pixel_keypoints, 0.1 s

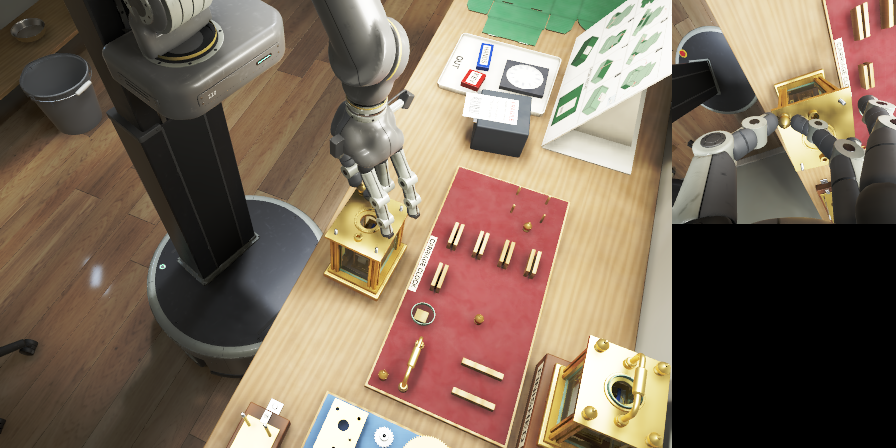R 46 -69 912, 1 56 83, 64 63 -44, 14, tips 0 -19 175, 30 95 176, 0 18 178, -30 95 176. Base. Camera 885, -1 -56 -83

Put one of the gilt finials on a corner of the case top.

R528367500516432498536447501t500498500i500500500m500502500r500500500 B500500500
